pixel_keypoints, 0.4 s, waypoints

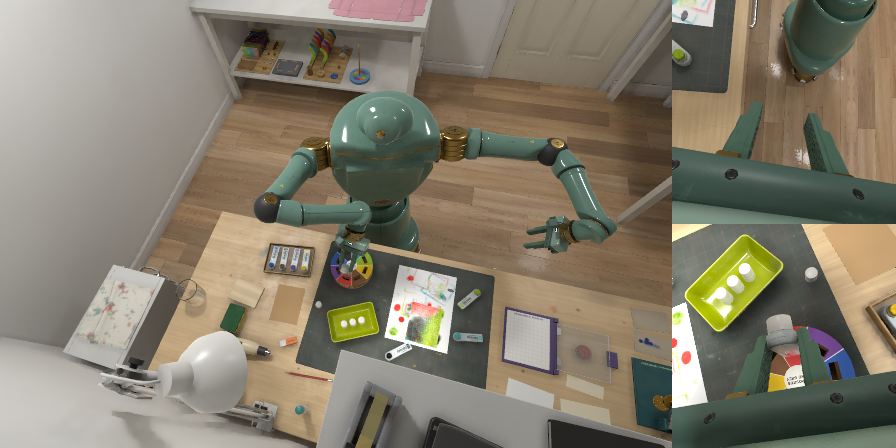R 36 148 1235, -19 87 45, -91 -33 26, 27. L 659 51 1192, -44 19 88, 40 -83 38, 44. Base. Camera 2060, -9 -46 -89

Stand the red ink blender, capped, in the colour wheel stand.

R515524512510569511505565505 L727512500 B500500500
